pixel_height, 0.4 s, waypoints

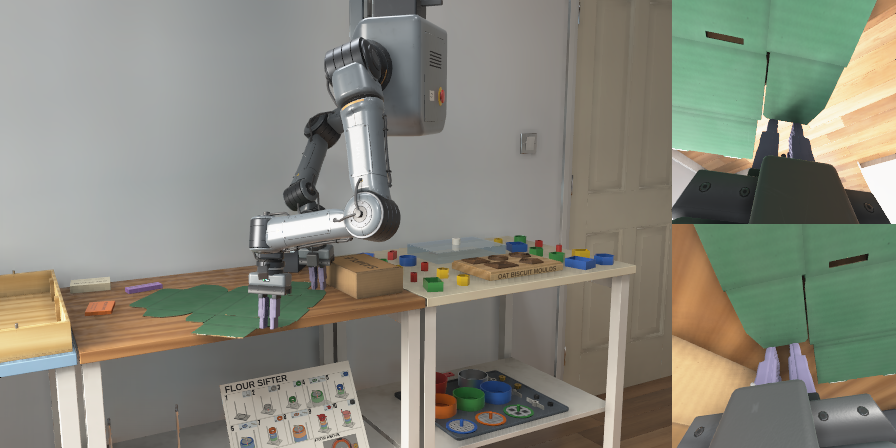R -59 500 1936, 5 99 15, -96 0 28, 16. L -171 498 1565, -5 99 -15, 96 0 -28, 16. Base. Camera 515, 0 16 99, 100 2 0

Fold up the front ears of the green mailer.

R316284012498496501501 L273323012502496499499 B500500500
